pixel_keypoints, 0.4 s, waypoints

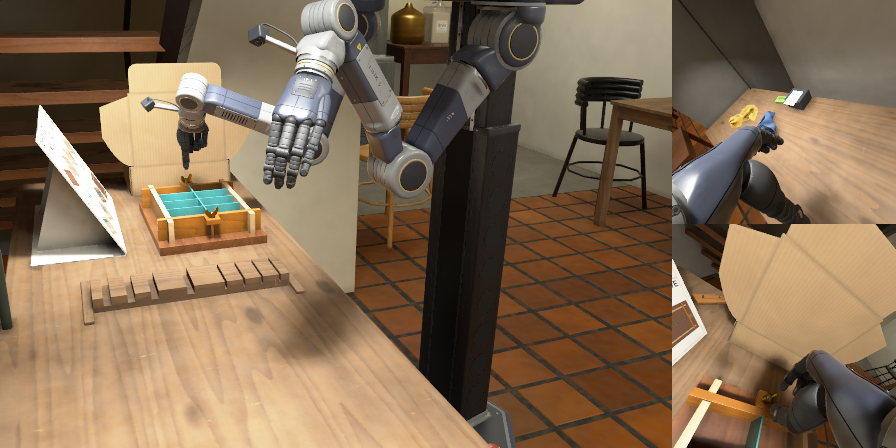R -386 -161 1710, -8 91 40, -20 -41 89, 11, tips 15 28 124, 15 65 126, 7 44 74, -10 40 66, -21 39 60. L -80 -86 991, -17 91 37, 17 -35 92, 96, tips 15 12 123, 21 -106 124, 4 -106 125, -13 -107 122, -28 -104 102. Base. Camera 1328, 3 -94 -34

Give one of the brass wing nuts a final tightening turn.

R361342475357413478350403477t500500500i500500500m500500500r500500500l500500500 L459294500455398500436429500 B500500500
